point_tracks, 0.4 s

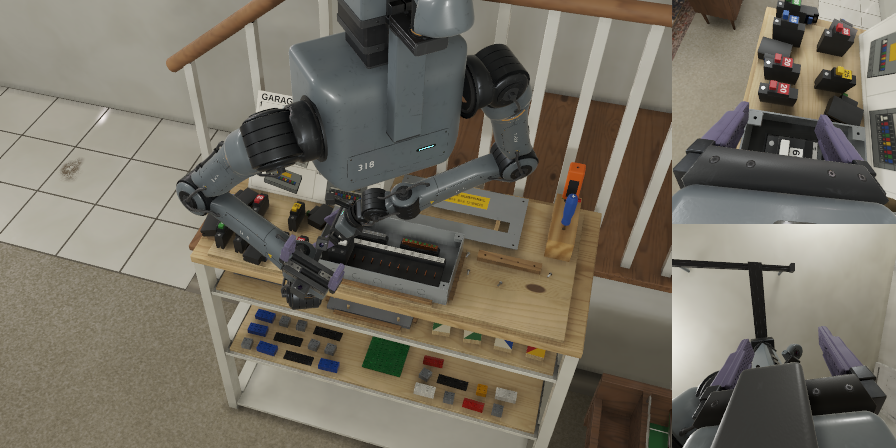R -41 63 1412, 13 -39 -91, 86 51 -10, 94. L -32 26 2065, -63 36 69, 32 -69 65, 94. Base. Camera 1625, -3 -69 -72
0: (307.1, 277.6, 1.522)
1: (287.0, 241.1, 1.418)
2: (339.4, 272.6, 1.407)
10: (351.7, 216.3, 1.982)
11: (330.1, 218.3, 2.102)
12: (316.2, 247.4, 2.028)
base: (0.000, 0.000, 0.000)

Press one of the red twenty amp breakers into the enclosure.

0: (307.0, 277.6, 1.522)
1: (286.9, 241.1, 1.418)
2: (339.3, 272.6, 1.407)
10: (325.3, 212.6, 1.987)
11: (315.9, 222.3, 2.115)
12: (301.5, 251.4, 2.041)
